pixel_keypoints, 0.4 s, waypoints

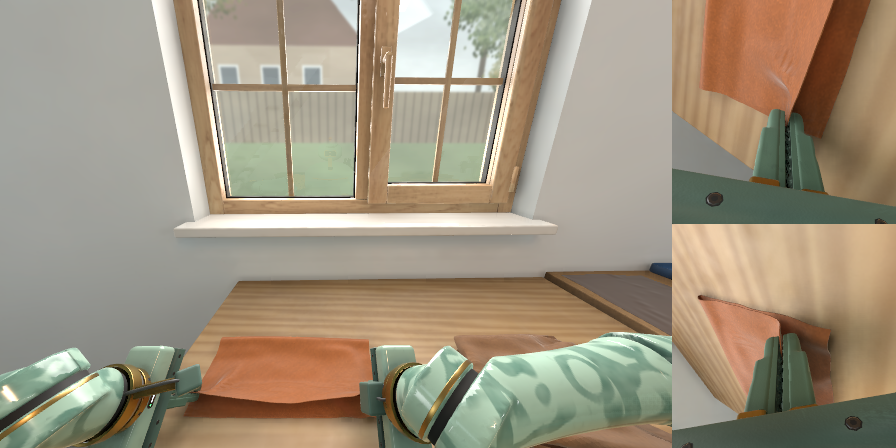R 57 273 364, -23 55 81, 2 83 -56, 2. L -237 273 363, 10 55 83, 0 83 -55, 2. Base. Head 0 17. Camera 1176, 0 -95 -30

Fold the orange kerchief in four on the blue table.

R569758496533731505536769488 L288760500350769491358731508 B500500500 E500500
